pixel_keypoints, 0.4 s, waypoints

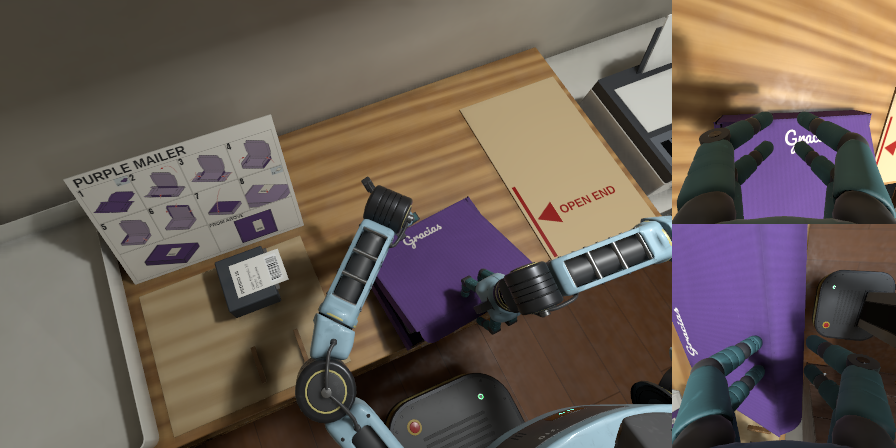R 293 159 902, -5 27 96, 45 87 -22, 44, tips 19 -30 131, 19 31 131, -19 31 131, -19 -30 131. L 121 0 978, 15 11 98, 84 -53 -7, 24, tips 19 21 131, 19 -19 130, -19 -20 130, -19 20 130. Base. Camera 1030, 0 -38 -93

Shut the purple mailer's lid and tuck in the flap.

R669606500637597499652636501t500500499i500500500m500500500r500500501 L570465585577466577558482576t500502500i500496501m500497501r500503501 B500500500
